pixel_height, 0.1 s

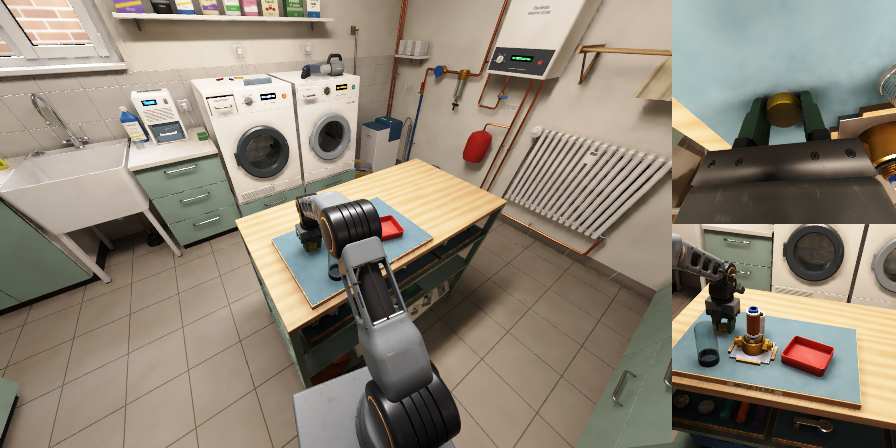R -92 621 595, 0 100 0, 88 0 48, 39. Camera 656, 0 66 76, 100 0 0

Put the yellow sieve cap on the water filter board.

R311244035500500500513
